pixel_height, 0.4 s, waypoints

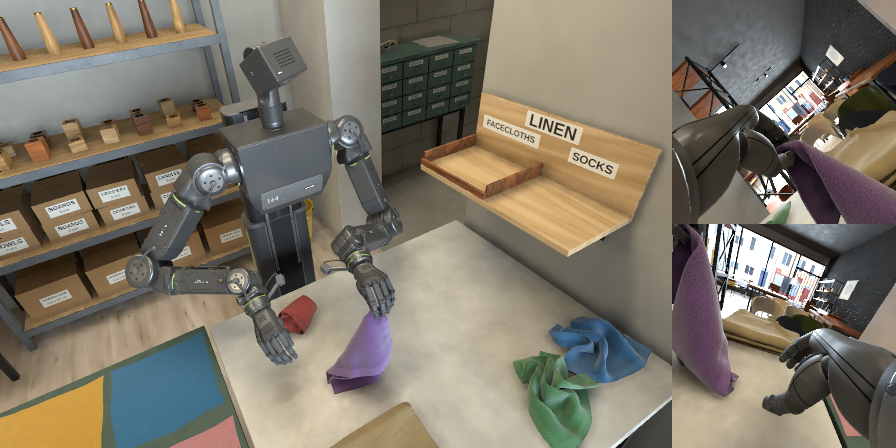R -169 798 607, 47 85 -23, 20 -36 -91, 47, tips 12 10 105, 18 69 105, 3 69 105, -10 69 102, -23 71 92. L 37 683 604, 25 70 -67, -23 72 66, 3, tips 12 -35 102, 18 -50 105, 4 -52 105, -11 -46 103, -23 -47 91. Base. Camera 907, -4 58 81, 100 8 0

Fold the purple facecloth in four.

R291345121506519474503t501498500i500502500m500502500r500502500l500502500 L373307261488497495497t502494498i500505498m500504499r500500500 B500500500
